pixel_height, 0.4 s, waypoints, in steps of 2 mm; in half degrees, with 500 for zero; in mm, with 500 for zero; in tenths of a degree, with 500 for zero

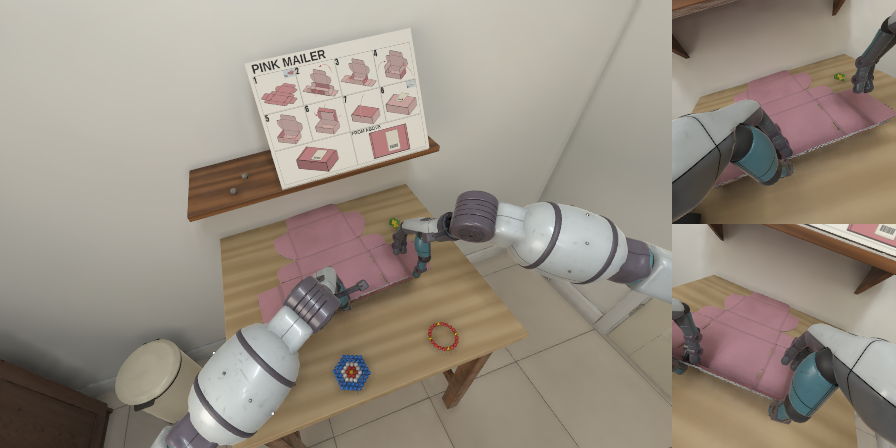R 125 670 502, -21 96 -16, -36 7 93, 70, tips 21 13 153, 30 104 155, 6 103 154. L -54 717 416, 31 95 5, 36 -7 -93, 6, tips 22 -41 153, 30 -66 155, 5 -69 155. Base. Camera 1551, -8 71 70, 99 11 0

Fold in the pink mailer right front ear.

R407259440500500500501t500500500i500500500m500499500 L343299418501500501494t503470489i499515492m501512495 B500500500
